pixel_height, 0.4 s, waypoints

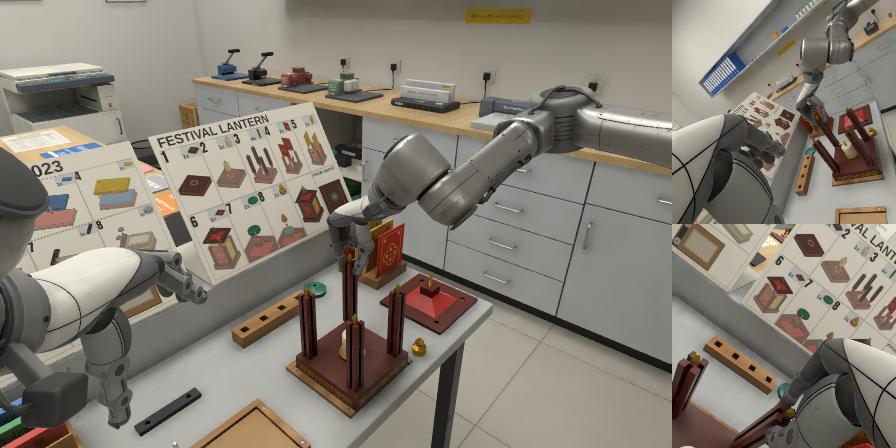R 19 417 668, 0 100 0, -72 0 69, 6, tips 16 35 134, 17 65 135, 7 48 68, -11 47 60. L -164 280 312, 8 94 33, -22 34 -91, 104, tips 9 10 133, 25 -112 135, 6 -113 135, -11 -113 131. Base. Camera 584, -1 45 89, 100 2 0

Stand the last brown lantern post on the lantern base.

R349272151500500500494t501512496i502488497m500500500r500499500 L160347304t500500500m500500500r500500500 B500500500
